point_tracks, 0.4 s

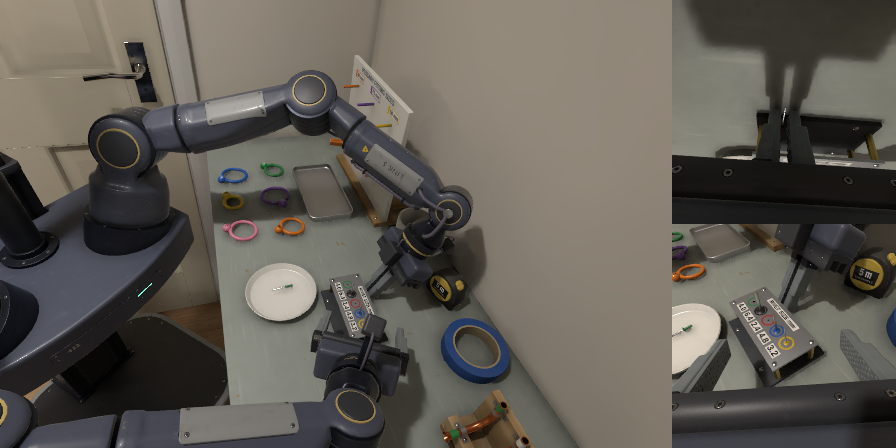R 44 169 595, 15 -23 96, 97 21 -10, 110. L 73 129 720, -55 70 44, 30 67 -68, 6. Camera 591, 9 -73 -67
0: (354.8, 372.5, 0.480)
1: (323.4, 317.4, 0.602)
2: (401.1, 336.3, 0.588)
10: (411.1, 247.2, 0.667)
11: (374.3, 293.4, 0.711)
12: (369.4, 283.1, 0.729)

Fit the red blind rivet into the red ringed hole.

0: (354.6, 372.5, 0.479)
1: (323.3, 317.4, 0.601)
2: (401.1, 336.2, 0.588)
10: (410.4, 248.4, 0.670)
11: (373.5, 293.8, 0.715)
12: (369.2, 284.7, 0.731)
